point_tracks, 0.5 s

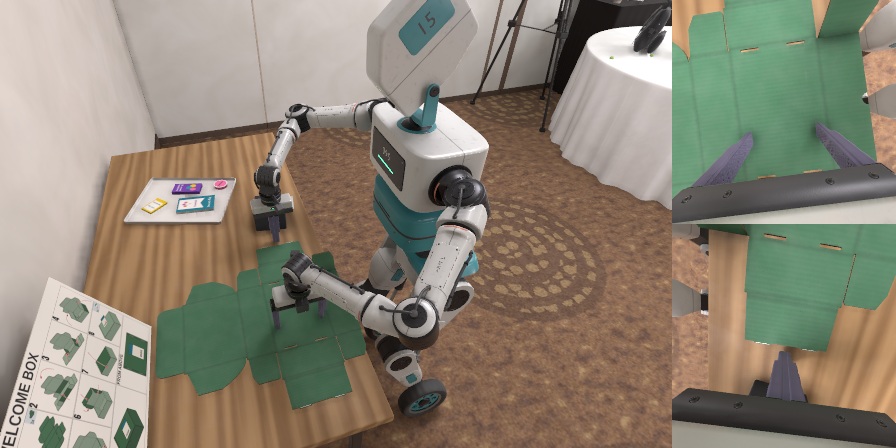R -209 47 1384, -1 74 67, -95 20 -23, 0. L -104 269 1130, -6 63 77, 95 -20 23, 115. Base. Camera 953, 0 -76 -65
0: (271.5, 210.2, 1.304)
1: (277.8, 235.9, 1.386)
2: (272.1, 237.1, 1.381)
10: (298.0, 296.9, 1.037)
11: (321.3, 311.3, 1.146)
12: (275.2, 323.5, 1.114)
base: (0.000, 0.000, 0.000)

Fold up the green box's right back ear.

0: (271.5, 213.4, 1.310)
1: (277.7, 238.8, 1.393)
2: (272.1, 240.0, 1.388)
10: (299.1, 299.8, 1.049)
11: (321.8, 313.3, 1.159)
12: (276.2, 325.4, 1.127)
